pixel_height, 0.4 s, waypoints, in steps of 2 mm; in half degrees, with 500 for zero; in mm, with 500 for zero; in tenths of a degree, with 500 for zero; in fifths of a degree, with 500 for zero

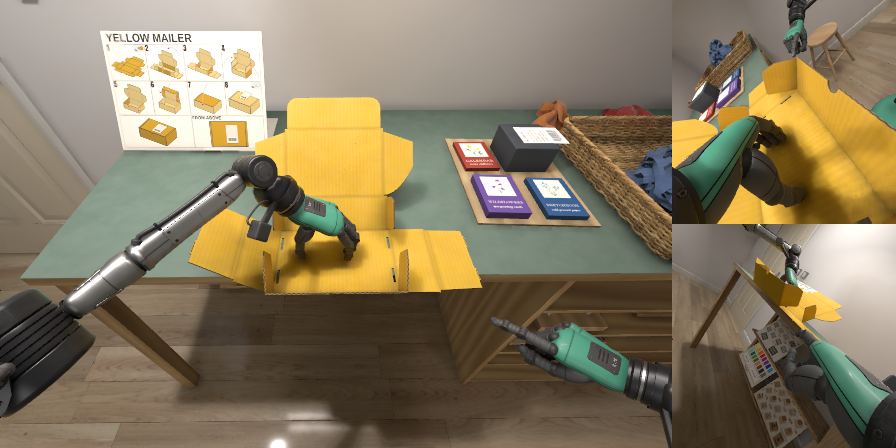R 340 566 195, -37 88 31, -68 -48 55, 0, tips 30 83 88, 26 143 97, 5 40 64, -10 38 59, -27 36 55. L -21 481 366, 1 100 1, -100 1 -1, 74, tips 15 -1 124, 21 -91 125, 4 -89 125, -12 -93 122, -28 -93 108. Base. Head 0 41. Camera 1318, 0 73 68, 100 0 0

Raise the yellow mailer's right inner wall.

R516354373500502500500t501500500i500501500m500500500r500500500l500499501 L324256413499500501500t500499500i500499500m500498501r500500500l500500500
